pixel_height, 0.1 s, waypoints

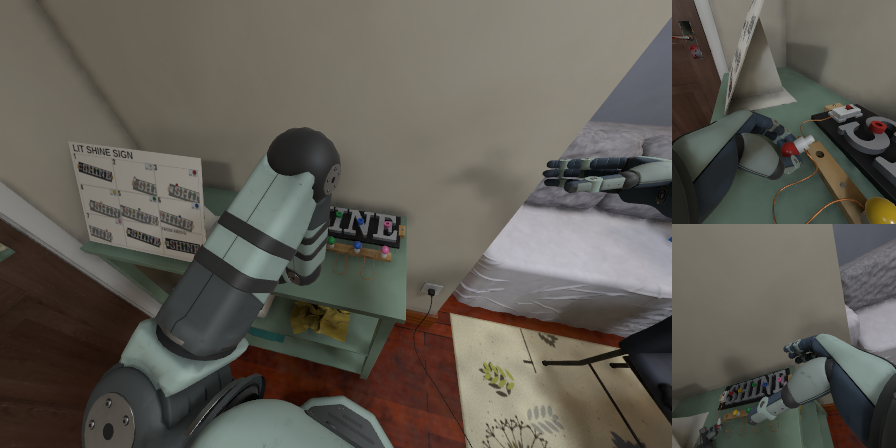R 304 172 253, -86 31 42, 50 26 83, 81, tips 13 -10 103, 18 89 104, 3 90 105, -11 90 102. L -189 520 420, 14 68 72, 98 1 -20, 16, tips 13 -25 104, 20 -53 105, 5 -55 105, -8 -34 52. Base. Camera 557, 0 72 69, 100 0 0

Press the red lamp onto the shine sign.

R563175385500500500500 L271236057495506509486t501492498i499505498m499506498r500500498 B500500500
